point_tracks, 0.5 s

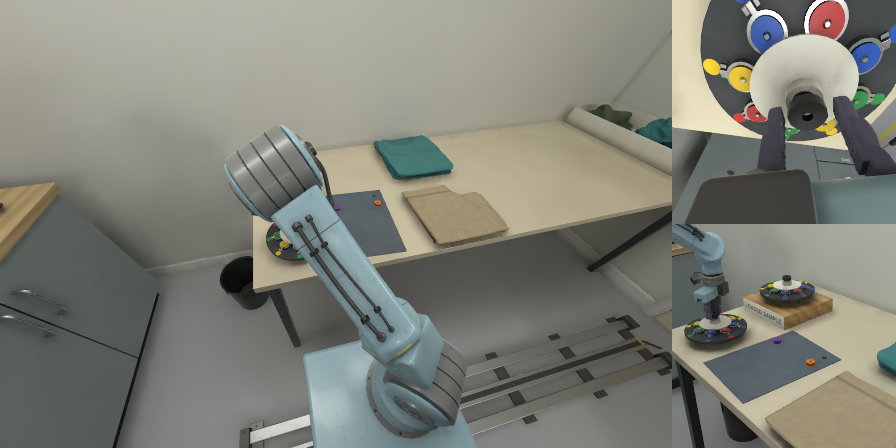R -145 -11 755, 0 67 74, 62 59 -53, 41. Camera 639, 0 -67 -74
0: (283.9, 190.8, 0.666)
1: (285.1, 214.2, 0.771)
2: (294.8, 225.1, 0.739)

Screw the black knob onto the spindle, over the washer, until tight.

0: (281.0, 195.5, 0.653)
1: (277.8, 226.0, 0.737)
2: (297.1, 222.4, 0.747)
